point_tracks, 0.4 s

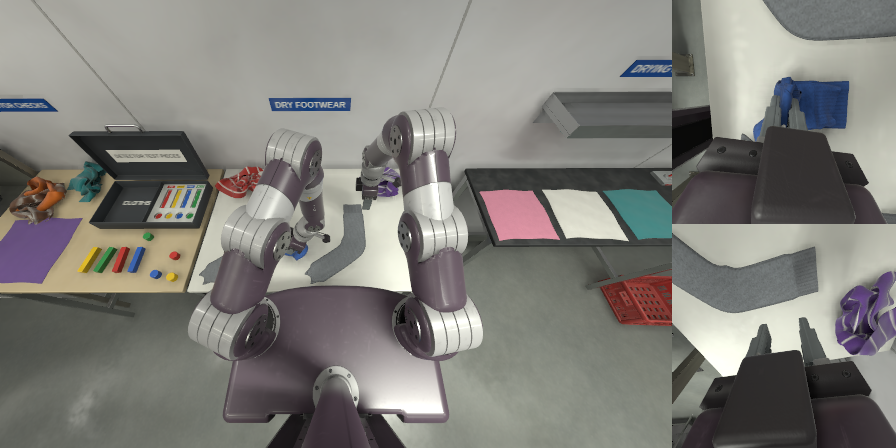R 113 -86 843, 0 49 87, 4 -87 49, 42. L -172 93 839, -47 48 74, 15 -78 61, 13. Base. Head 0 60. Camera 1688, 0 -50 -87
0: (369.5, 179.0, 0.739)
1: (365.3, 207.1, 0.828)
2: (364.9, 193.6, 0.858)
10: (300.6, 233.3, 0.750)
11: (290.4, 244.0, 0.849)
12: (287.9, 251.5, 0.829)
base: (0.000, 0.000, 0.000)
head: (0.000, 1.048)

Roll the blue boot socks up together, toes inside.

0: (369.4, 179.1, 0.738)
1: (365.3, 207.1, 0.827)
2: (364.9, 193.6, 0.858)
10: (304.4, 222.5, 0.783)
11: (291.8, 241.8, 0.858)
12: (290.0, 246.5, 0.836)
